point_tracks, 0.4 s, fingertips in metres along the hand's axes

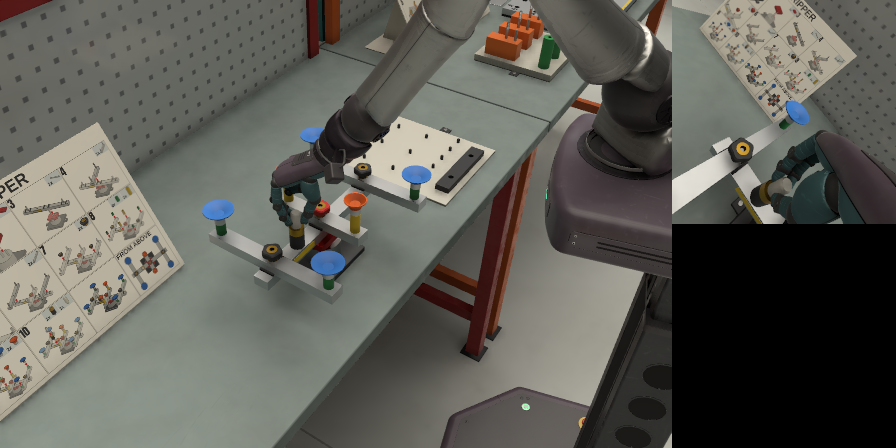R -68 -12 1181, 0 76 65, -98 -14 16, 7, tips 13 34 124, 23 58 125, 5 56 125, -10 43 56, -22 42 51. Base. Camera 909, 0 -76 -65
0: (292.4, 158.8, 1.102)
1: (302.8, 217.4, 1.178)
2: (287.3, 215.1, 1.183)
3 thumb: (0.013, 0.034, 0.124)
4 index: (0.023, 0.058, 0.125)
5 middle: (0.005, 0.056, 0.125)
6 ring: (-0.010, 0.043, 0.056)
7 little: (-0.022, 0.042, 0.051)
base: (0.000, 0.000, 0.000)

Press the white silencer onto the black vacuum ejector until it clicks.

0: (291.8, 156.4, 1.100)
1: (300.8, 214.8, 1.177)
2: (289.5, 213.3, 1.180)
3 thumb: (0.018, 0.062, 0.112)
4 index: (0.020, 0.042, 0.119)
5 middle: (0.005, 0.043, 0.118)
6 ring: (-0.010, 0.042, 0.056)
